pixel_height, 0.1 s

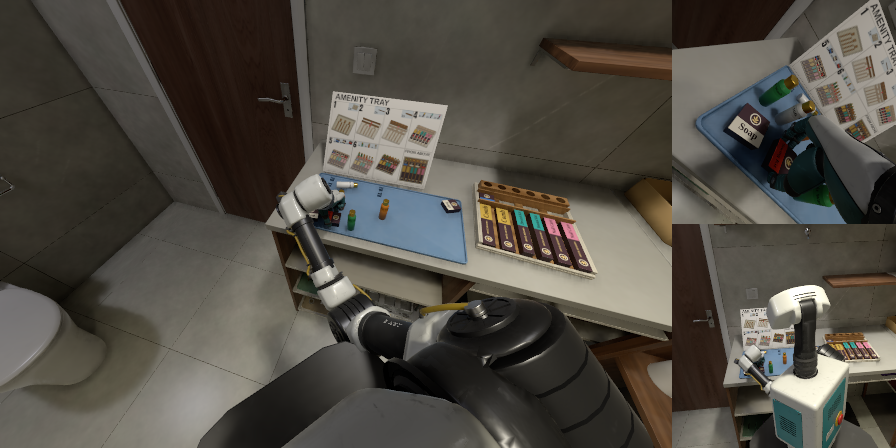R -4 554 510, 21 98 -3, 14 0 99, 46, tips 17 19 125, 22 80 127, 3 80 127, -10 40 66, -21 39 60. Base. Head -32 47. Camera 579, 2 76 65, 100 -2 0

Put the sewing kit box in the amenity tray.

R330210052500500500485t500506499i500496500m500498500r500500499l500500500
